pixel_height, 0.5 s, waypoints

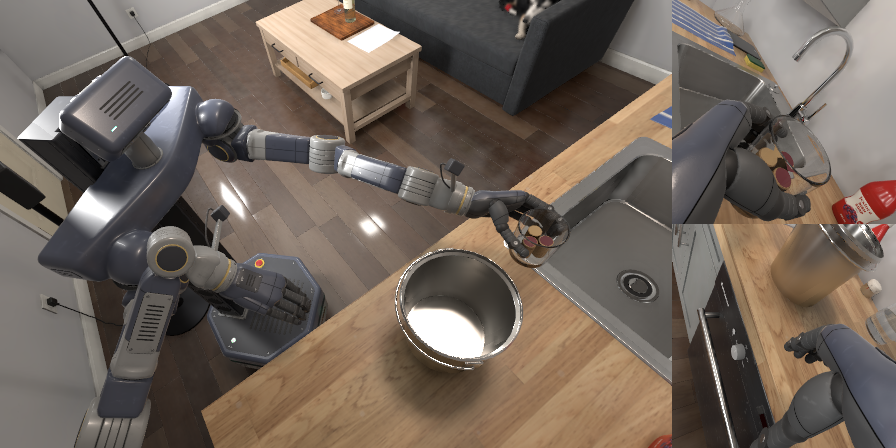R -203 628 248, 0 100 0, 98 0 -19, 96, tips 15 -12 123, 21 106 124, 4 106 125, -13 107 122, -28 104 102. L 294 561 311, 47 19 -86, -88 3 -48, 69, tips 15 -7 125, 20 -91 126, 4 -92 126, -13 -91 121, -28 -91 108. Camera 728, -11 83 55, 99 13 0

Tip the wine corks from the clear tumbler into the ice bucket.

R277298100500500500500 L540206271533513485485t501482499i500511500m500503500r500502500
